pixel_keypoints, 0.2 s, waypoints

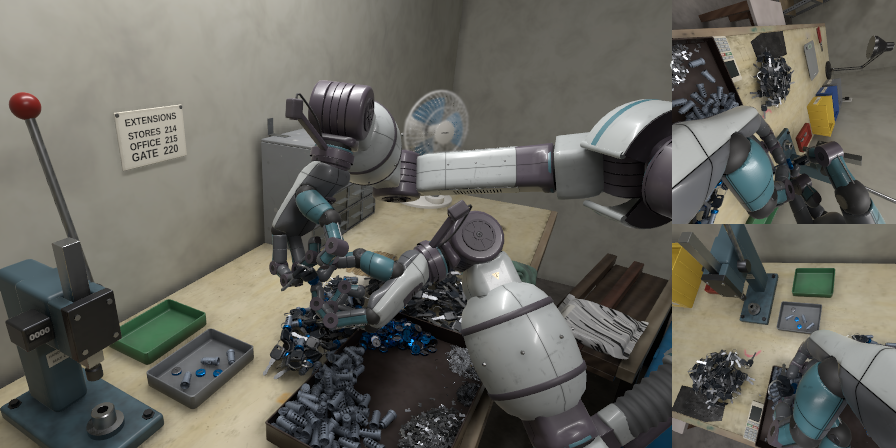R -31 75 623, 23 86 -45, -65 48 59, 25, tips 24 27 133, 25 89 135, 9 54 91. L -34 85 655, -98 -17 12, 20 -89 41, 0, tips 25 -45 133, 27 -71 135, 9 -56 78. Camera 1290, 3 -93 -38

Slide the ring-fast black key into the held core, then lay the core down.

R458453495483551497465569493t500499500i500500500m500500501 L557609500t501497499i501504498m500500500
